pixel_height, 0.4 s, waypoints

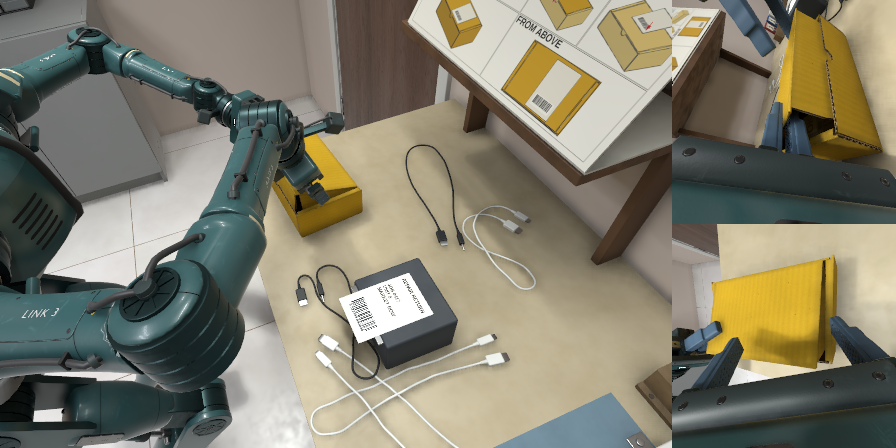R -96 514 569, 11 86 49, 55 36 -75, 106. L -150 536 691, 79 17 -59, -29 95 -11, 6. Base. Camera 624, -6 75 66, 100 8 0

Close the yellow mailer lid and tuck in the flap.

R306180089500500500500 L281142085500499500516 B500500500
